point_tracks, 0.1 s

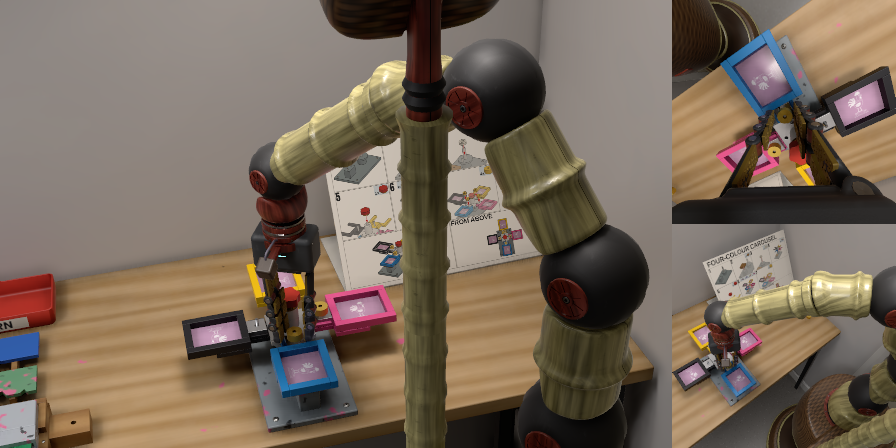R -64 158 1520, 6 84 54, -97 -9 24, 32. Camera 1059, -5 -84 -54
0: (286.9, 261.7, 1.454)
1: (309.5, 326.8, 1.513)
2: (277.5, 322.9, 1.526)

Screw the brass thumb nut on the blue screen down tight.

0: (287.0, 261.7, 1.454)
1: (311.2, 326.9, 1.513)
2: (275.3, 322.5, 1.527)
